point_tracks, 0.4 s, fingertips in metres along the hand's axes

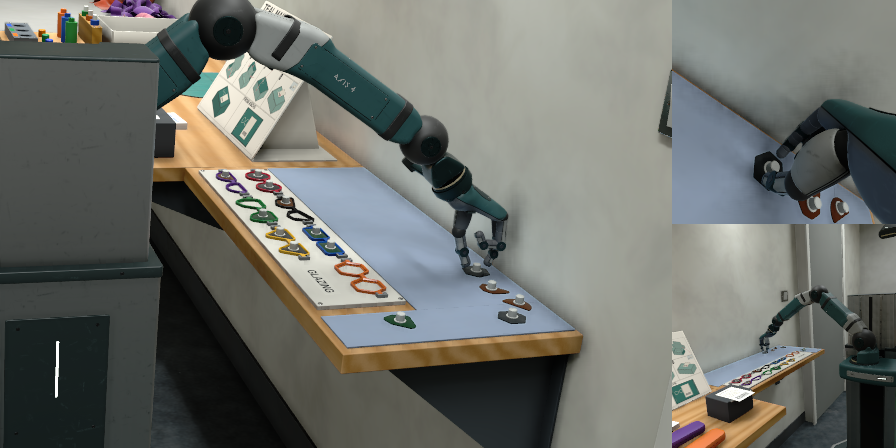R 230 57 1827, -5 94 35, 97 -3 23, 11, tips 15 28 125, 15 66 125, 6 43 74. Base. Camera 653, 11 -94 -33
0: (483.5, 188.0, 1.785)
1: (467.2, 258.0, 1.823)
2: (485.3, 257.3, 1.831)
3 thumb: (0.015, 0.028, 0.125)
4 index: (0.015, 0.066, 0.125)
5 middle: (0.006, 0.043, 0.074)
base: (0.000, 0.000, 0.000)

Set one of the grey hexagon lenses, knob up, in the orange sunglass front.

0: (482.9, 190.1, 1.787)
1: (468.1, 260.0, 1.825)
2: (483.3, 259.4, 1.831)
3 thumb: (0.015, 0.034, 0.125)
4 index: (0.015, 0.061, 0.125)
5 middle: (0.006, 0.044, 0.074)
